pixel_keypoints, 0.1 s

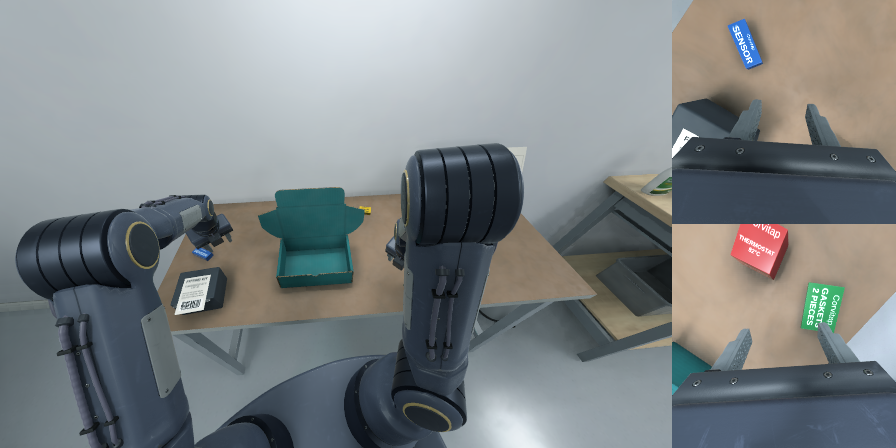R 215 134 715, 16 51 84, 73 52 -45, 82. L -391 65 753, -17 47 87, 76 -50 41, 54. Base. Head -20 46. Camera 699, 0 -69 -73

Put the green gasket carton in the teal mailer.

R586549507569557506594592491 L361502546381519538362540527 B500500500
